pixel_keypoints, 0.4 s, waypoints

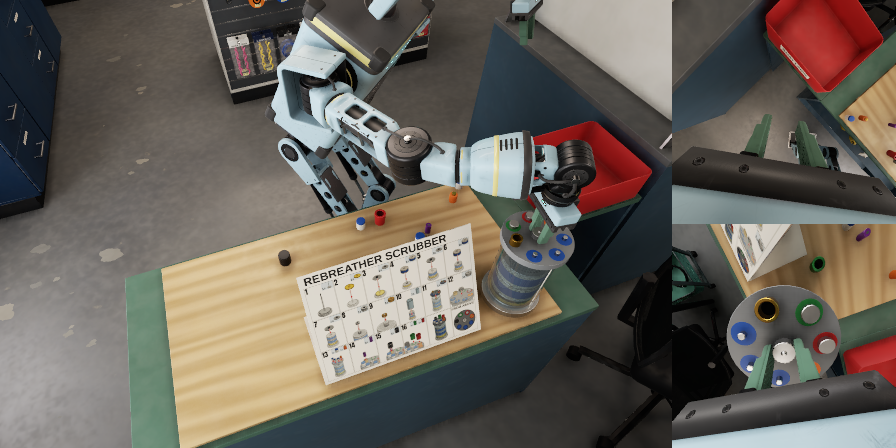R 456 18 986, 5 62 78, -18 -76 62, 28. L 576 -563 1326, 25 72 65, -60 64 -48, 34. Base. Camera 1084, -5 -62 -78

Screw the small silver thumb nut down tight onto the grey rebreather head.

R719458501704522503699501498 L690159500 B500500500
